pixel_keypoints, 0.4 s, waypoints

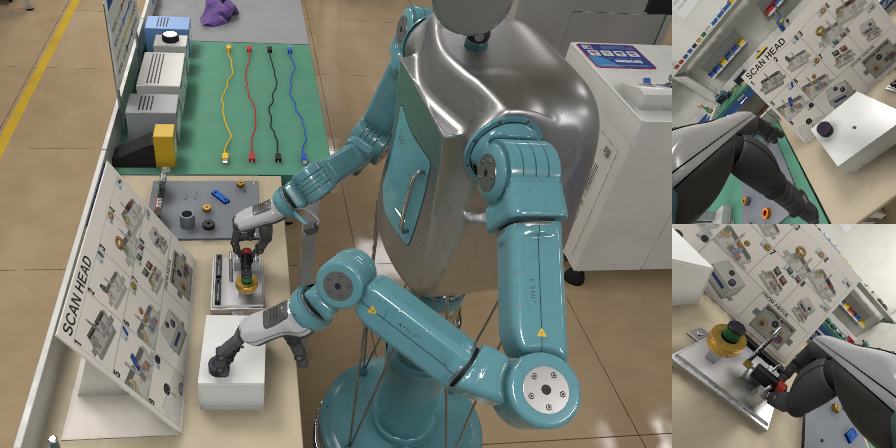R -191 60 1351, -24 75 61, -97 -13 -23, 8, tips 15 30 124, 15 60 125, 7 45 63. L -109 211 964, -9 77 64, 99 0 15, 96, tips 15 12 123, 21 -106 124, 4 -107 125. Base. Camera 1775, 9 -76 -64

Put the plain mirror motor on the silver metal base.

R419482505414547504406545505t503524491i505475490m500500500 Lt500500500m500500500 B500500500
